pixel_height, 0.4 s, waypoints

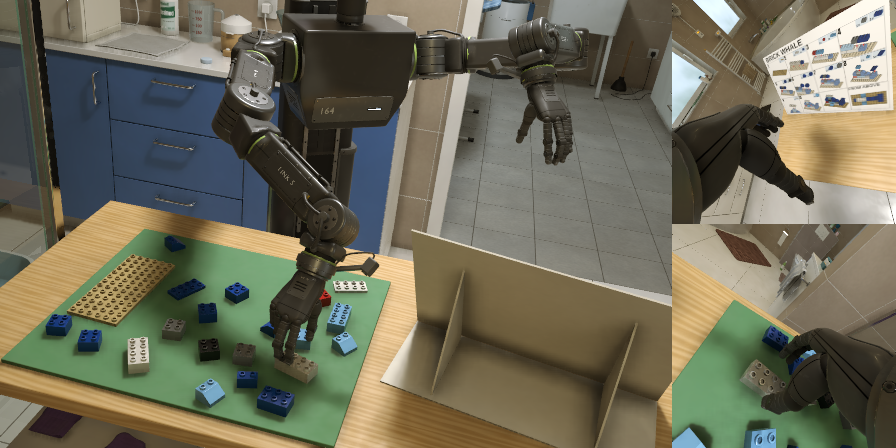R 3 682 859, -1 100 0, -51 0 -86, 53, tips 13 6 105, 20 72 106, 5 72 105, -8 34 56, -18 33 50. L 413 439 1183, 0 100 0, -36 0 93, 81, tips 13 10 103, 18 -89 104, 3 -90 105, -11 -90 102, -24 -88 86. Base. Camera 742, 4 47 88, 100 -9 0

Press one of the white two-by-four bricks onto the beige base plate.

R296356037500501500490t500505500i500496500m500494500r500500500l500500500 L534147303500500500500
